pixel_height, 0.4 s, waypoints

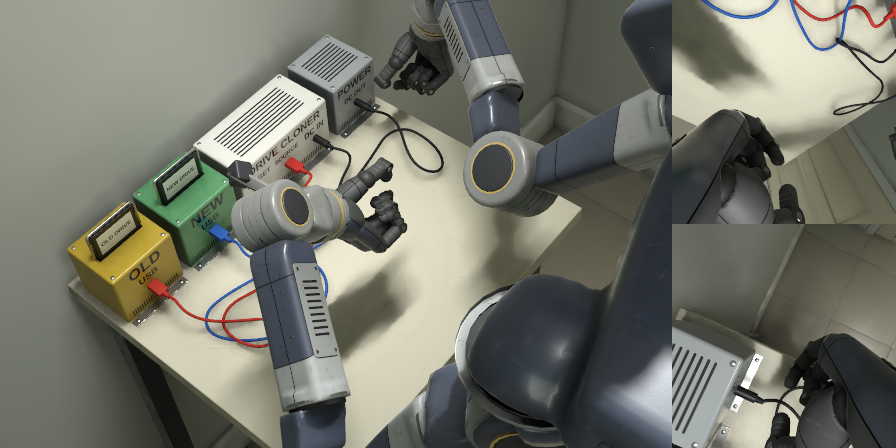R 1 1036 1072, -63 71 -30, 49 67 56, 15, tips 15 26 106, 17 67 108, 7 44 67, -10 41 60, -21 41 54. L 4 941 810, 69 6 72, 0 -100 8, 10, tips 18 -29 106, 18 -65 108, 6 -43 74, -10 -40 66, -21 -39 59. Base. Camera 1112, -6 78 62, 100 7 0

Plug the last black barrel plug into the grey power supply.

R414076126500500500507t501495501i499506500m500499506r500500503l500499504 L394181171500500500499t500500500i500500500m500500500r500500500l500500499 B500500500
